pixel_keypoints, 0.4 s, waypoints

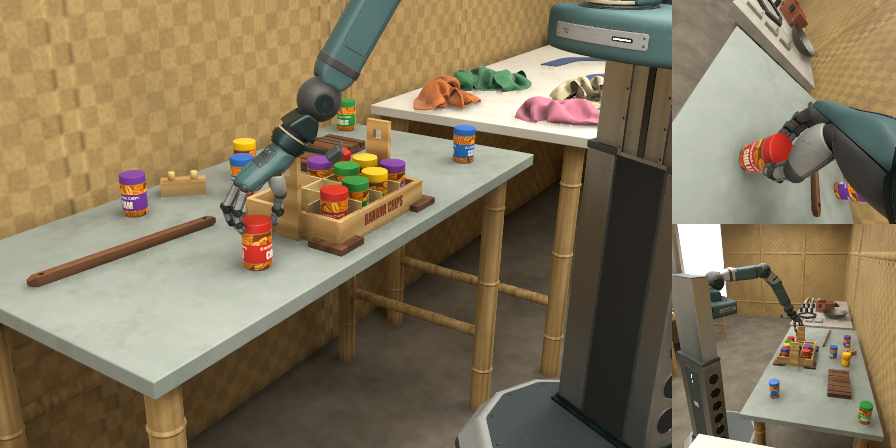R -137 -4 1320, -8 86 51, -88 18 -44, 47, tips 15 16 124, 21 78 125, 4 79 125. Base. Camera 572, -1 -93 -37

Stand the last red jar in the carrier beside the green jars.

R425349485436442483408449488t501515497i500489498m500493498 B500500500
